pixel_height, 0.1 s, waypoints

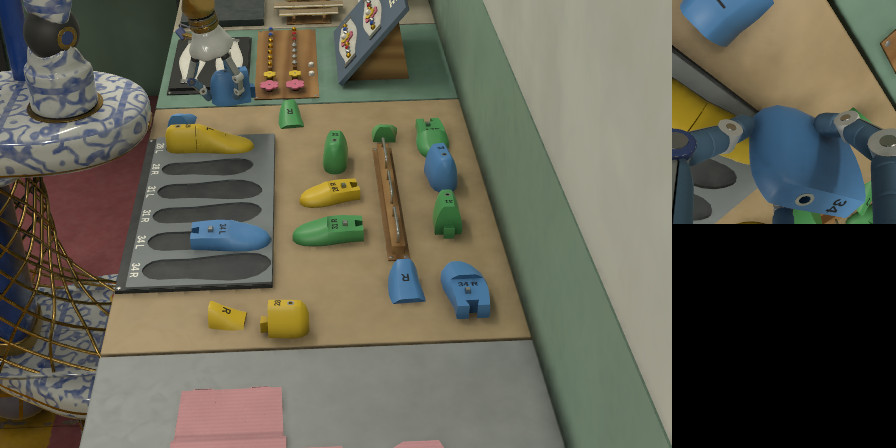R -254 971 1950, 18 98 7, 93 -19 30, 56, tips 0 -35 146, 32 18 146, -32 18 146. Base. Camera 1078, -1 56 83, 100 2 0

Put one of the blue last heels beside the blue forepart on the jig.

R211108109499508500485t500512497i480492494m518491494 B500501500
